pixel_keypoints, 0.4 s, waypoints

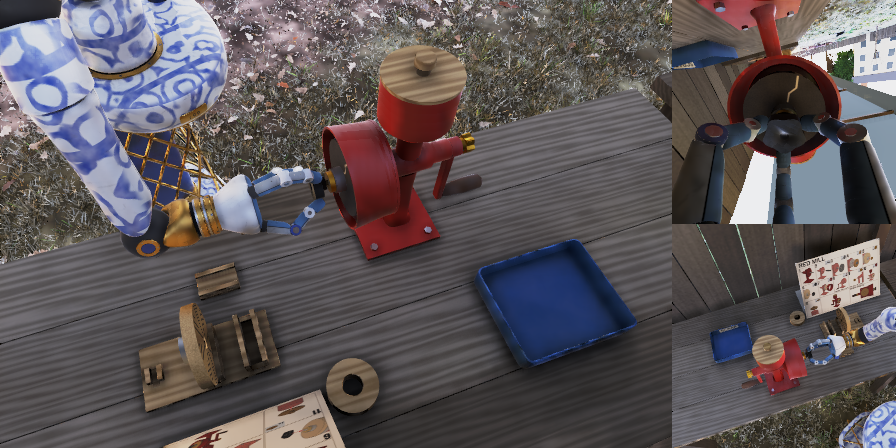R -37 -58 707, 94 -28 18, -24 -95 -21, 40, tips 0 -27 146, 24 14 146, -25 14 146. Base. Camera 734, -1 -54 -84

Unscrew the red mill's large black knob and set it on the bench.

R399475500479458472470428527t500528485i465479476m537480475 B500500500
